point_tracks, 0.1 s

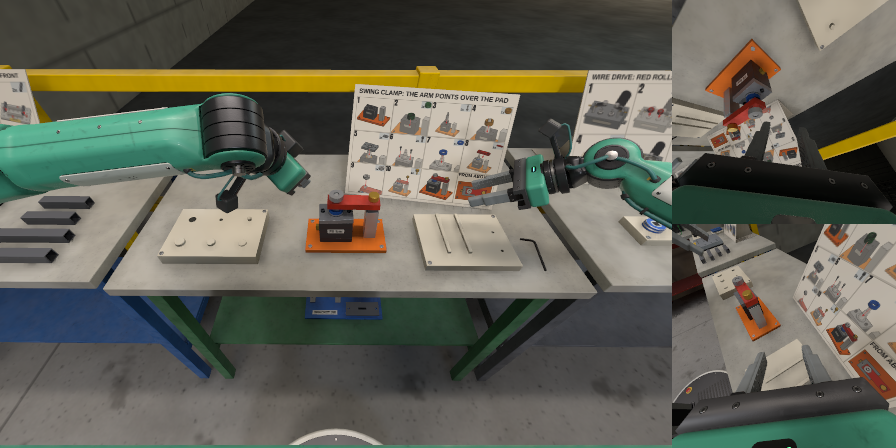R 304 -68 606, -74 15 66, 43 -65 63, 52. L -78 -99 544, 21 5 98, -67 -72 18, 40. Base. Head 0 46. Camera 1372, 0 -69 -72
0: (544.4, 177.0, 0.527)
1: (474.1, 201.6, 0.584)
2: (477.9, 182.1, 0.629)
10: (266.8, 154.3, 0.427)
11: (284.7, 161.4, 0.550)
12: (304.8, 182.8, 0.539)
base: (0.000, 0.000, 0.000)
head: (0.000, 0.802)

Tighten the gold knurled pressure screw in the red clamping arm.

0: (544.3, 177.1, 0.527)
1: (474.1, 201.5, 0.584)
2: (477.8, 182.1, 0.629)
10: (259.3, 156.0, 0.423)
11: (279.4, 160.0, 0.545)
12: (299.7, 181.7, 0.536)
